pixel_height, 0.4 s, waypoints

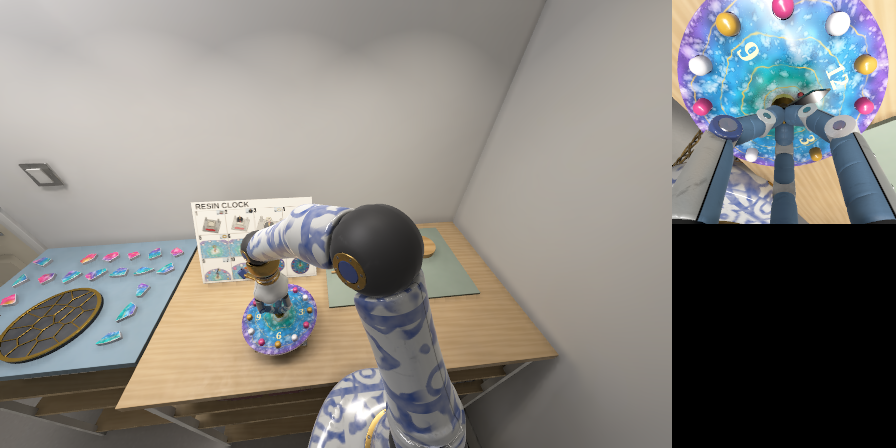R -168 600 345, 0 100 1, 80 0 60, 0, tips 0 -8 146, 7 4 146, -7 4 147. Base. Camera 705, 0 64 77, 100 0 0

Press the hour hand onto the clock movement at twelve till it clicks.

R278309094500500500499t500504498i497499499m504496498 B500500500
